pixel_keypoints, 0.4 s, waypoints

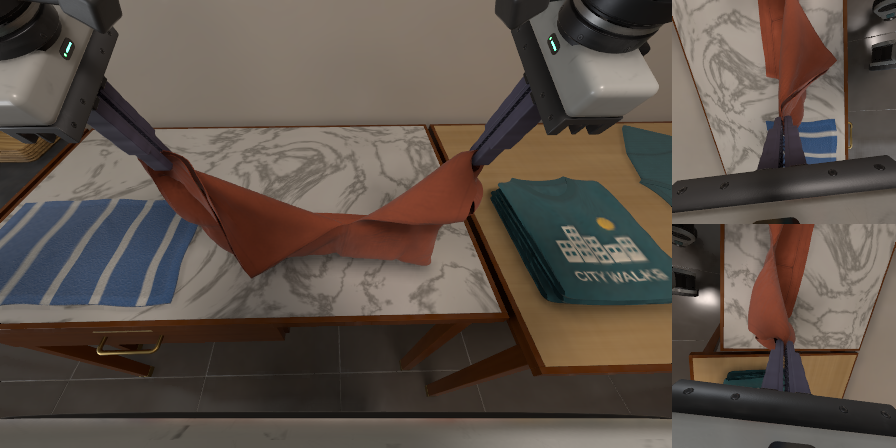R 203 -98 354, 0 33 94, -2 -94 33, 4. L -238 -89 347, 0 32 95, 2 95 -32, 4. Base. Head 0 52. Camera 685, 0 -62 -79

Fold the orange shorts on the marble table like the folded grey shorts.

R693357600638454562635438560 L267367605334463565337447563 B500500500 E500499
